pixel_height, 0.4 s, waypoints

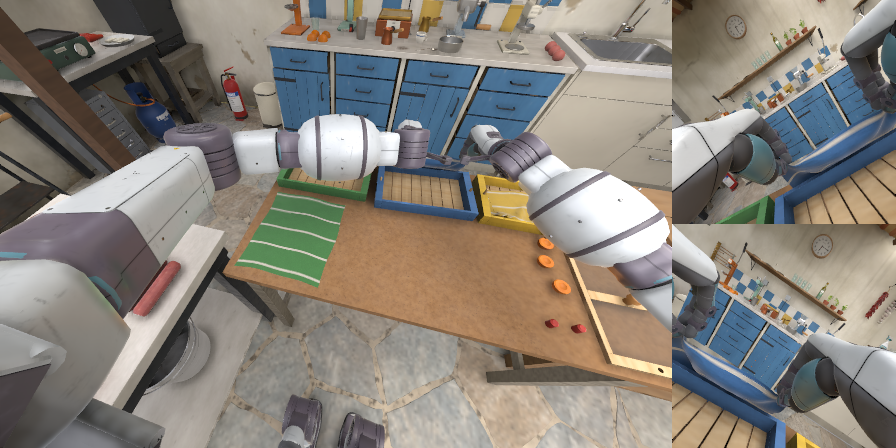R 424 472 610, 8 90 42, 17 -43 89, 0, tips 18 50 154, 26 63 155, 6 61 154. L 229 477 640, 8 91 41, -17 42 -89, 0, tips 19 -63 150, 31 -75 154, 6 -89 152. Base. Head 15 54. Camera 595, 0 81 58, 100 0 0

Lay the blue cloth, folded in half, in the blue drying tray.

R461183080500500500500t507534486i503480491m501491495 L399177076500500500500t506481491i499518493m500500500 B500500500
